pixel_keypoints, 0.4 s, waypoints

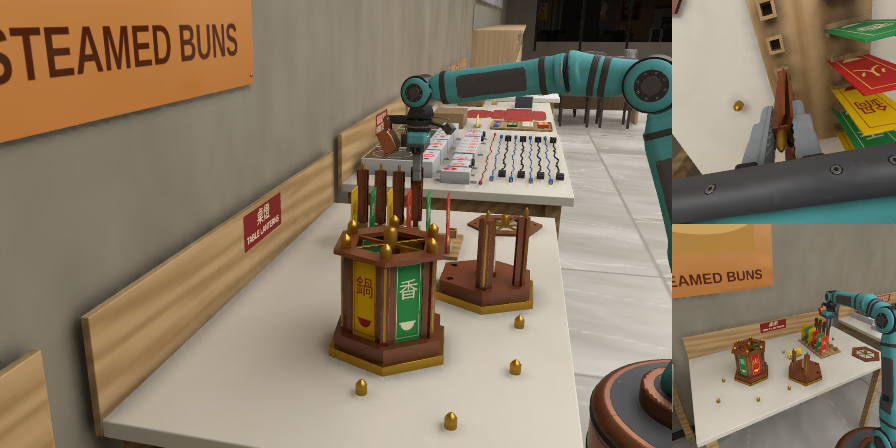R 220 -132 1793, 0 96 29, -27 28 -92, 17. Camera 580, 0 -96 -29

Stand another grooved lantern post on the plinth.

R588317484587384480586385489
